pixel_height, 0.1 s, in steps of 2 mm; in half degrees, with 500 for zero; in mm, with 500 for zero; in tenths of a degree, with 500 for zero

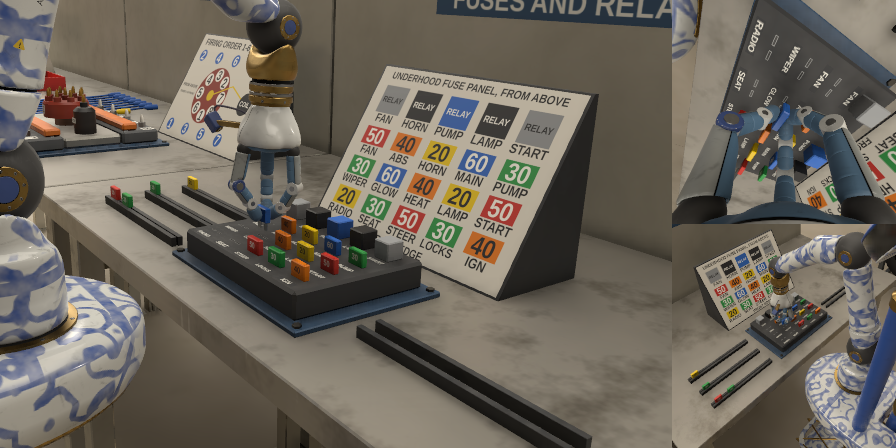R -90 295 1011, -4 100 -4, 81 6 59, 4, tips 0 -13 146, 6 6 144, -6 6 143. Base. Camera 1258, 1 29 96, 100 -3 0

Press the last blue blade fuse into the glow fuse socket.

R265216478500500500496t500516491i487489489m513489489
